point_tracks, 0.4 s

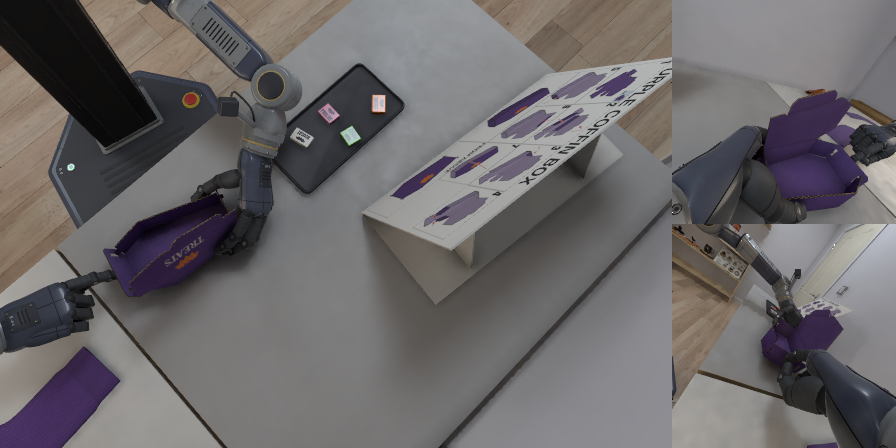R -389 123 898, 30 9 95, 84 -50 -22, 0, tips 33 78 95, 29 109 122, 5 40 64, -10 37 59, -22 38 54. L -200 -2 910, -76 53 38, -47 -85 23, 80, tips 15 1 124, 21 -93 125, 4 -94 125, -12 -90 122, -27 -92 108. Base. Camera 916, 0 -26 -97
0: (25.3, 303.8, 0.784)
1: (83.0, 303.7, 0.900)
2: (92.4, 297.8, 0.895)
3: (0.033, 0.078, 0.095)
4: (0.029, 0.109, 0.122)
5: (0.005, 0.040, 0.064)
6: (-0.010, 0.037, 0.059)
7: (-0.022, 0.038, 0.054)
10: (263.4, 180.3, 0.865)
11: (196.7, 195.7, 0.922)
12: (223.1, 248.7, 0.899)
13: (0.015, 0.001, 0.124)
14: (0.021, -0.093, 0.125)
15: (0.004, -0.094, 0.125)
16: (-0.012, -0.090, 0.122)
17: (-0.027, -0.092, 0.108)
base: (0.000, 0.000, 0.000)

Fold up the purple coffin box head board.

0: (32.9, 299.3, 0.783)
1: (89.8, 299.6, 0.899)
2: (99.3, 293.7, 0.895)
3: (0.033, 0.078, 0.094)
4: (0.028, 0.110, 0.122)
7: (-0.022, 0.038, 0.055)
10: (263.2, 180.5, 0.865)
11: (196.9, 196.8, 0.921)
12: (222.4, 248.1, 0.900)
13: (0.015, -0.002, 0.124)
17: (-0.028, -0.090, 0.108)
